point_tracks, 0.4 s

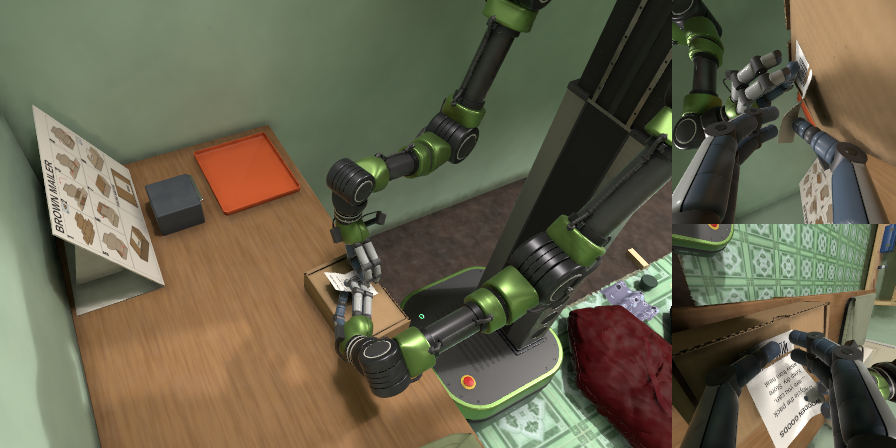R 68 119 1136, 31 93 21, 42 6 -91, 10, tips 0 -13 145, 12 14 147, -12 14 147. L 27 141 1075, -8 -66 74, -54 66 53, 14, tips 0 18 146, 12 -14 147, -12 -13 147. Base. Camera 1019, 5 -65 -76
0: (349.5, 226.4, 1.111)
1: (362.8, 275.8, 1.149)
2: (369.2, 277.9, 1.122)
3: (0.000, -0.013, 0.145)
4: (0.012, 0.014, 0.147)
5: (-0.012, 0.014, 0.147)
10: (353.9, 338.4, 0.986)
11: (343.5, 295.4, 1.084)
12: (352.4, 285.9, 1.066)
13: (0.000, 0.018, 0.146)
14: (0.012, -0.014, 0.147)
15: (-0.012, -0.013, 0.147)
base: (0.000, 0.000, 0.000)

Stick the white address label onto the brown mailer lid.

0: (349.6, 227.9, 1.114)
1: (361.5, 276.5, 1.159)
2: (370.9, 279.7, 1.119)
3: (0.000, -0.028, 0.149)
4: (0.012, 0.015, 0.147)
10: (349.6, 342.4, 0.980)
11: (339.9, 298.4, 1.077)
12: (348.0, 289.7, 1.061)
13: (0.000, 0.015, 0.145)
15: (-0.012, -0.013, 0.146)
